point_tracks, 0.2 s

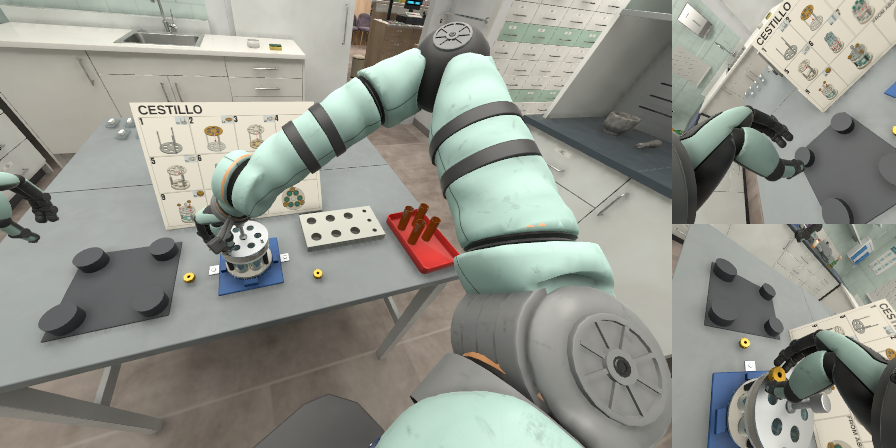R -226 39 465, -8 69 72, -89 -37 26, 21, tips 13 23 105, 20 56 105, 6 57 105. L -444 2 351, -9 69 72, 30 70 -65, 28, tips 13 -19 105, 20 -59 106, 5 -60 106. Base. Camera 496, 9 -69 -71
0: (200.9, 195.8, 0.379)
1: (228.8, 247.0, 0.460)
2: (212.9, 238.8, 0.470)
3: (0.013, 0.023, 0.105)
4: (0.020, 0.056, 0.105)
5: (0.006, 0.057, 0.105)
10: (-50.6, 150.6, 0.265)
11: (27.8, 236.1, 0.335)
12: (44.6, 213.4, 0.366)
13: (0.013, -0.019, 0.105)
14: (0.020, -0.059, 0.106)
15: (0.005, -0.060, 0.106)
base: (0.000, 0.000, 0.000)

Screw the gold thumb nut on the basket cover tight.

0: (202.1, 195.4, 0.381)
1: (231.3, 244.1, 0.466)
2: (210.9, 241.3, 0.466)
3: (0.013, 0.024, 0.104)
5: (0.006, 0.056, 0.105)
10: (-50.8, 151.2, 0.265)
11: (27.6, 236.6, 0.335)
12: (44.4, 213.8, 0.366)
15: (0.005, -0.060, 0.105)
